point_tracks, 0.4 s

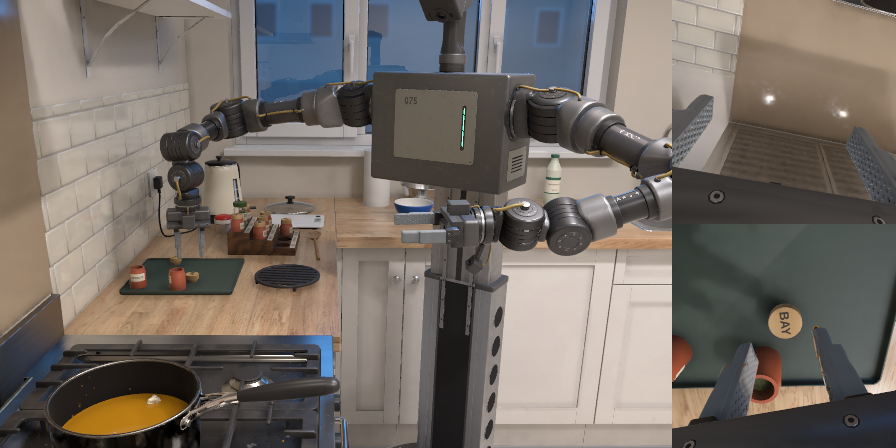R -390 77 1634, -1 97 26, 97 -5 22, 47. L 122 6 1089, -100 3 0, 1 26 -97, 109. Base. Camera 1496, 1 -97 -26
0: (187.1, 208.1, 1.603)
1: (176.7, 252.4, 1.627)
2: (202.3, 250.9, 1.641)
10: (470.6, 224.8, 1.090)
11: (408.0, 236.6, 1.027)
12: (399.4, 217.5, 1.152)
base: (0.000, 0.000, 0.000)

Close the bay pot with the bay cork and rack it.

0: (188.0, 218.9, 1.611)
1: (177.6, 262.8, 1.634)
2: (203.1, 261.1, 1.650)
10: (470.6, 224.9, 1.090)
11: (408.0, 236.7, 1.027)
12: (399.3, 217.6, 1.152)
